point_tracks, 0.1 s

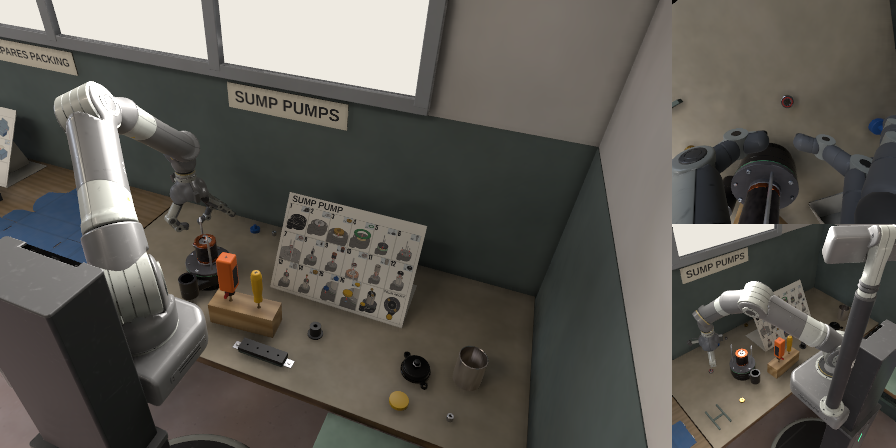R -461 4 1529, -4 81 58, 77 -35 54, 29, tips 0 -30 157, 30 124 157, 0 22 159, -30 123 158. Base. Camera 1029, 4 -81 -59
0: (188.1, 192.7, 1.460)
1: (186.3, 226.8, 1.516)
2: (200.3, 221.5, 1.542)
3: (0.000, -0.030, 0.157)
4: (0.030, 0.124, 0.157)
5: (0.000, 0.022, 0.159)
6: (-0.030, 0.123, 0.158)
base: (0.000, 0.000, 0.000)

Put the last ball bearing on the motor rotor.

0: (189.3, 201.9, 1.497)
1: (189.0, 233.9, 1.558)
2: (199.7, 229.7, 1.579)
3: (0.000, -0.023, 0.155)
4: (0.030, 0.120, 0.160)
5: (0.000, 0.015, 0.156)
6: (-0.030, 0.119, 0.161)
